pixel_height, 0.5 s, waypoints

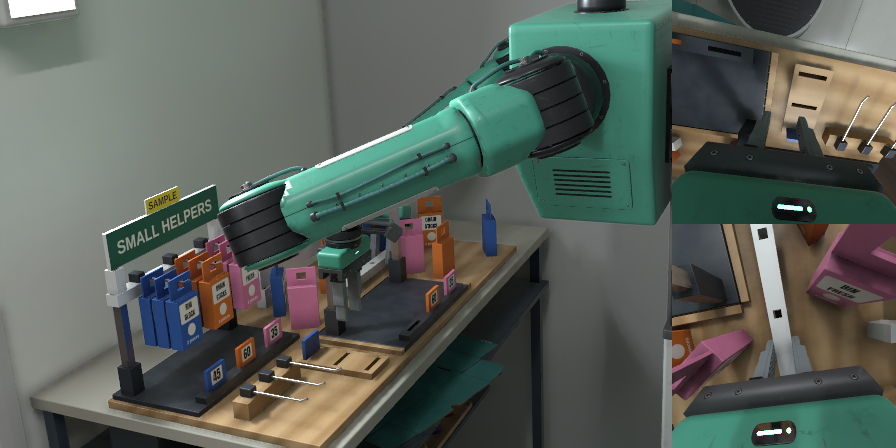R 50 687 1952, -13 97 -23, -88 0 48, 23. L -25 619 1505, 0 100 0, -47 0 -88, 38. Base. Camera 724, -2 29 96, 100 8 0

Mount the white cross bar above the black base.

R376202175500500500494 L309326103500500500500 B500500500
